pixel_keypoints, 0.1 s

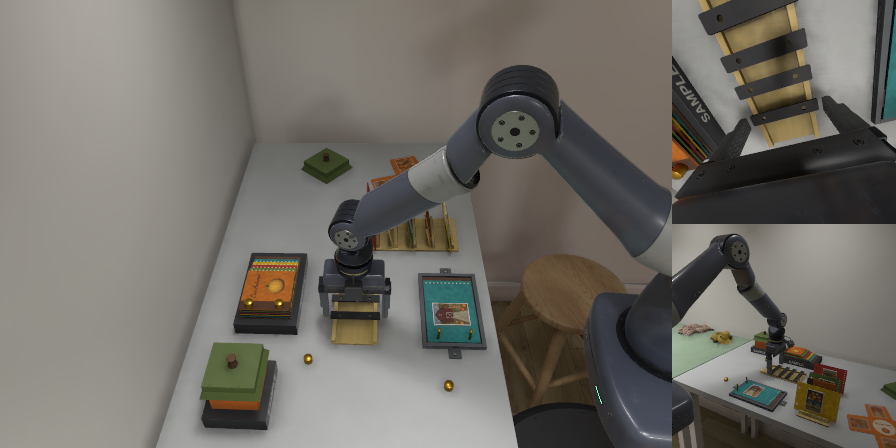R 38 169 1072, 5 75 66, 100 1 -8, 105. Base. Camera 869, -5 -75 -66

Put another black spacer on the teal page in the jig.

R517567504487628504550631504 B500500500
